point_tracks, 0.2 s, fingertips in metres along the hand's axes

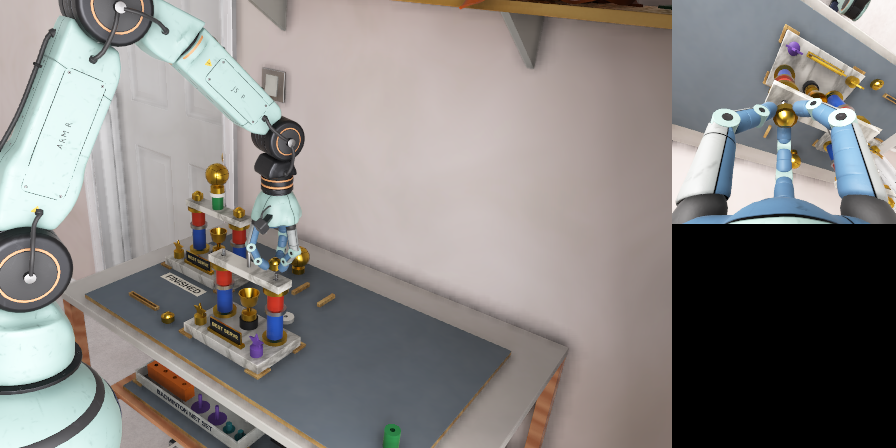R -116 73 1128, -5 91 41, -75 -31 59, 22, tips 0 -17 146, 18 10 146, -16 10 145. Base. Camera 754, 6 -91 -41
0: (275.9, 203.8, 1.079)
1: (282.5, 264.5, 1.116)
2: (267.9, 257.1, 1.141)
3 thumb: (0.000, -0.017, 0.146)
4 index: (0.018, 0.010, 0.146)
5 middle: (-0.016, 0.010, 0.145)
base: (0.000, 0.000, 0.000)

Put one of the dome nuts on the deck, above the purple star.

0: (275.9, 204.4, 1.080)
1: (279.7, 263.8, 1.121)
2: (270.1, 258.9, 1.137)
3 thumb: (0.000, -0.002, 0.139)
4 index: (-0.002, -0.001, 0.135)
5 middle: (0.002, -0.001, 0.135)
